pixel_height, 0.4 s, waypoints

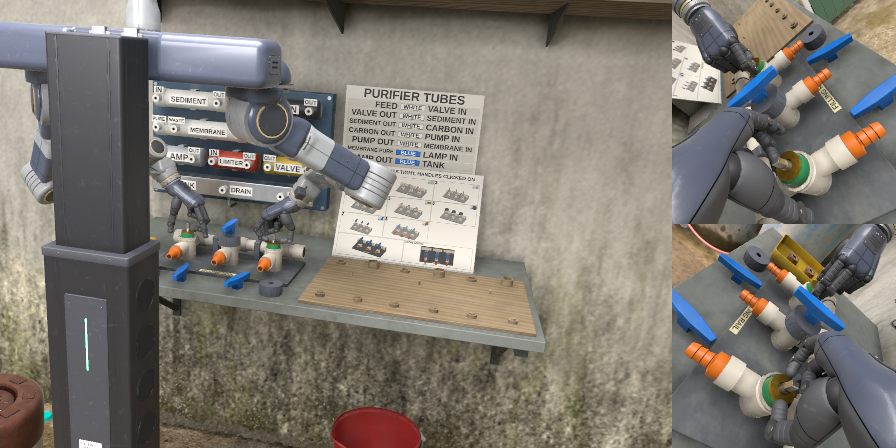R -134 500 1611, 0 100 0, -98 0 20, 17, tips 17 25 106, 17 68 108, 6 45 62, -10 42 56, -22 42 51. L -378 493 1663, 1 100 1, -98 0 20, 72, tips 15 4 125, 21 -101 125, 5 -64 115, -10 -41 61, -21 -40 55. Base. Camera 582, 2 26 97, 100 -7 0

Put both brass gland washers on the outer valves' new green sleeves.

R273243081500500500485t499504499i501494497m500500500r500501499l500500500 L187233080499500501524t500508499i503496499m501456510r500501503l500500504 B500500500
